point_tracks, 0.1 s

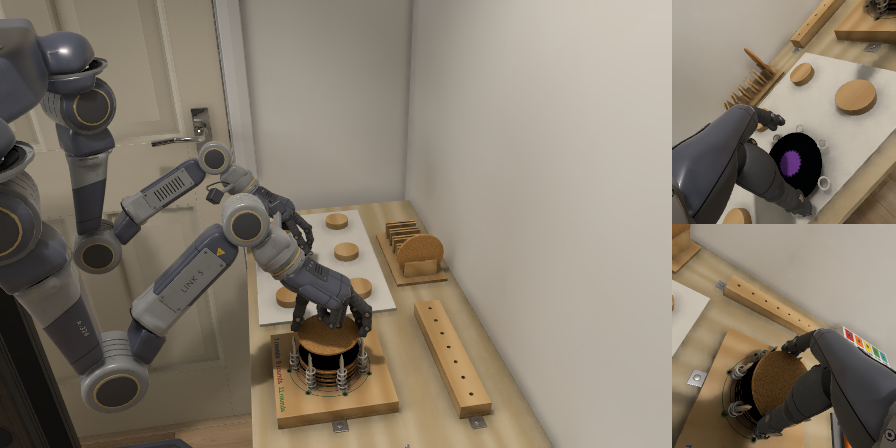R -12 166 906, 2 86 51, 100 2 -7, 94, tips 15 -7 124, 24 100 126, 6 102 125, -10 42 59, -21 40 53. L -120 49 1210, 10 87 49, -98 1 19, 96, tips 15 12 123, 24 -105 124, 7 -107 126, -10 -41 66, -22 -39 60. Base. Camera 704, -3 -86 -50
0: (325.4, 263.8, 0.845)
1: (293.3, 323.4, 0.910)
2: (362.5, 325.3, 0.902)
3: (0.015, -0.007, 0.124)
4: (0.024, 0.100, 0.126)
5: (0.006, 0.102, 0.125)
6: (-0.010, 0.042, 0.059)
7: (-0.021, 0.040, 0.053)
10: (271.4, 196.6, 1.151)
11: (254.6, 245.5, 1.220)
12: (305.9, 245.5, 1.199)
13: (0.015, 0.012, 0.123)
14: (0.024, -0.105, 0.124)
15: (0.007, -0.107, 0.126)
16: (-0.010, -0.041, 0.066)
17: (-0.022, -0.039, 0.060)
base: (0.000, 0.000, 0.000)

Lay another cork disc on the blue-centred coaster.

0: (325.1, 272.7, 0.853)
1: (298.3, 331.8, 0.917)
2: (357.9, 333.1, 0.910)
3: (0.015, -0.002, 0.126)
4: (0.024, 0.100, 0.127)
5: (0.006, 0.099, 0.126)
6: (-0.010, 0.041, 0.059)
7: (-0.021, 0.040, 0.054)
10: (269.0, 200.9, 1.158)
11: (254.4, 250.2, 1.227)
12: (305.2, 248.3, 1.204)
14: (0.024, -0.106, 0.124)
15: (0.007, -0.106, 0.125)
16: (-0.010, -0.040, 0.065)
17: (-0.021, -0.039, 0.060)
